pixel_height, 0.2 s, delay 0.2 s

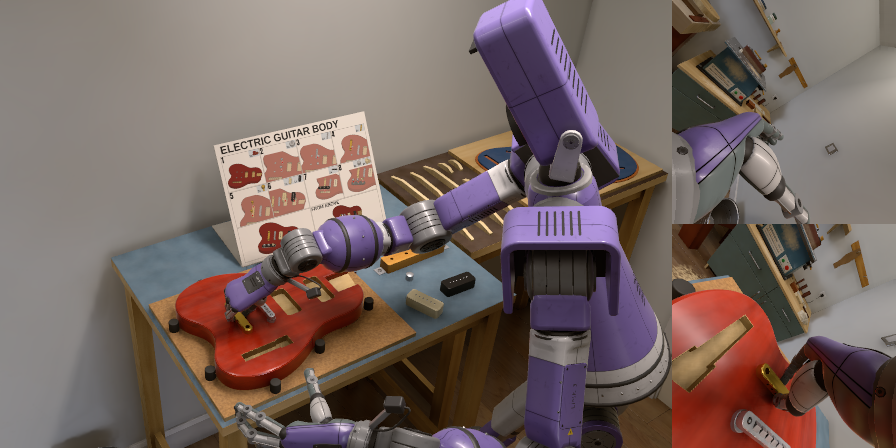R -151 1110 1213, -24 90 37, -84 0 -54, 6, tips 15 33 124, 16 63 125, 7 45 63, -10 43 56. L -46 872 784, -55 0 84, 83 -12 54, 96, tips 15 12 123, 21 -106 124, 4 -106 125, -13 -107 122. Base. Camera 1181, 3 58 81, 100 -5 0

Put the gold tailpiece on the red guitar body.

R238314071500500500509t500492500i500508500m500499504r500499504 L276392309
